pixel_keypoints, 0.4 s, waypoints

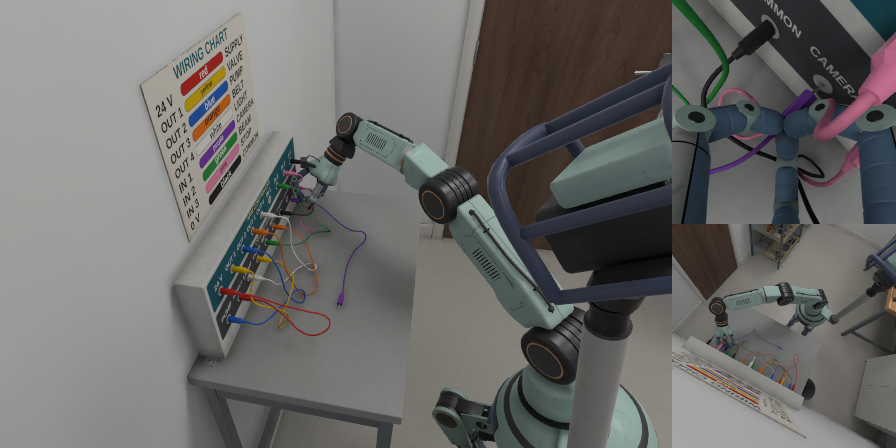R -98 -65 1258, -58 75 32, -18 -50 84, 2, tips 0 -9 132, 8 4 129, -6 7 134. Base. Camera 829, -2 -77 -64

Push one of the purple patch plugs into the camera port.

R487416501464467504463463498t500505496i500501500m507493494 B500500500
